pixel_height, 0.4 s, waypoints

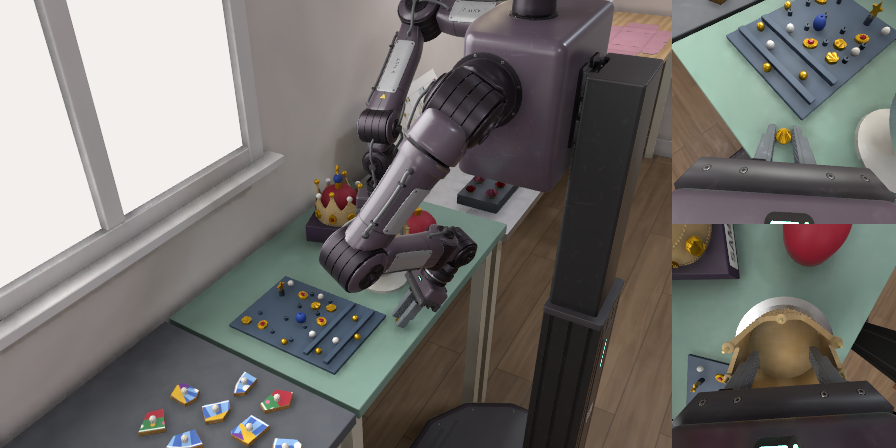R 66 846 1255, 0 100 0, 98 0 -21, 70. L 95 949 1090, -58 81 -11, -20 0 98, 22. Base. Camera 966, -3 54 84, 100 5 0

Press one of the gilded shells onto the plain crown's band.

R381237120 L398306042519492490498 B500500500
